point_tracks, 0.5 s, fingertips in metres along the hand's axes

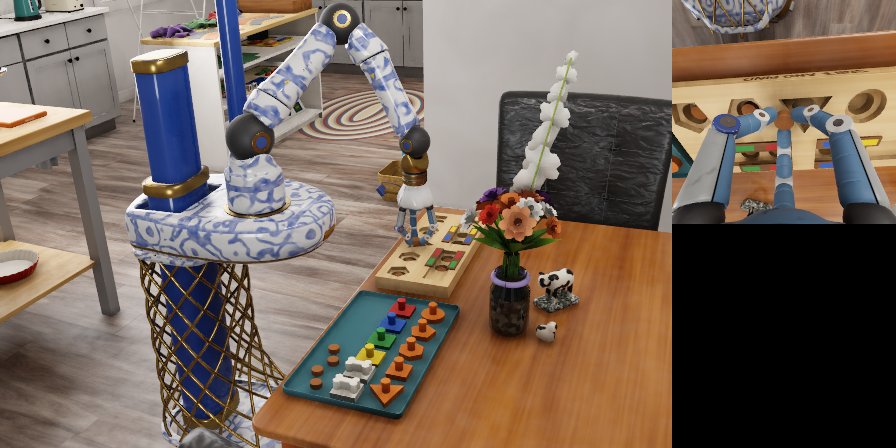R 198 34 1886, 5 91 41, 85 -26 47, 20, tips 0 -17 146, 15 9 146, -16 9 146. Base. Camera 1604, -6 -91 -41
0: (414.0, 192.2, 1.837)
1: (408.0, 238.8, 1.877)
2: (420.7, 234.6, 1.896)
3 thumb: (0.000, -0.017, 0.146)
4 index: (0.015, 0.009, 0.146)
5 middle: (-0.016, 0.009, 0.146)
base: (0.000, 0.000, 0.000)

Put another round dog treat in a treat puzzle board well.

0: (417.3, 191.0, 1.861)
1: (414.0, 236.3, 1.905)
2: (421.6, 233.5, 1.917)
3 thumb: (0.000, -0.015, 0.146)
4 index: (0.012, 0.007, 0.145)
5 middle: (-0.014, 0.008, 0.145)
